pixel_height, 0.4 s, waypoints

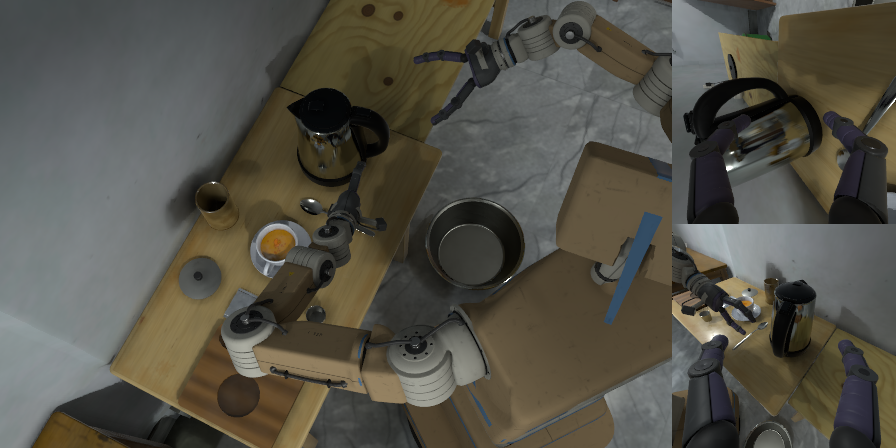R 104 1244 786, -89 42 -17, -19 0 98, 126, tips 0 -74 146, 0 74 147. L -47 1390 639, 21 56 80, -15 83 -54, 86, tips 0 55 146, 0 -48 146. Base. Camera 1513, -7 93 37, 100 7 0

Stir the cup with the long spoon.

R428087269t500500500i500500500 L355204119450510518469t500487497i500520484 B500500500
